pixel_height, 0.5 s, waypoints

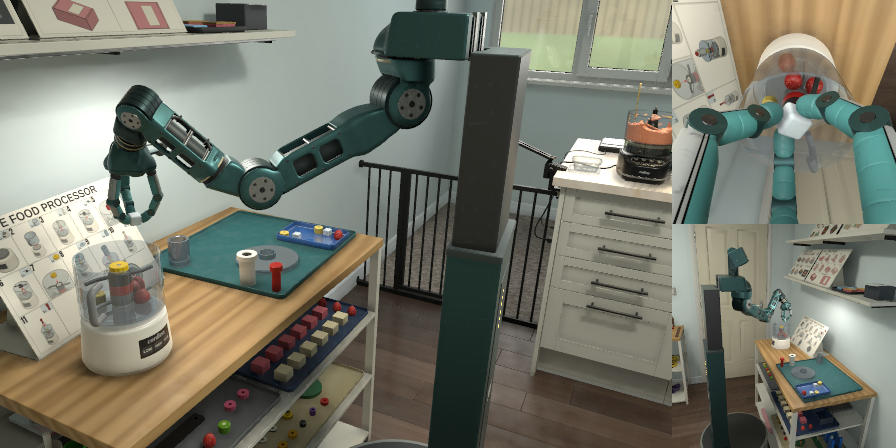R -404 411 1124, -5 100 2, 58 5 -81, 16, tips 0 -10 150, 18 10 152, -16 9 152. Base. Camera 699, 1 35 94, 100 -2 0

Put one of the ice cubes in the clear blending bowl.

R124255234498499494484t500505497i486492493m514492493 B500500500
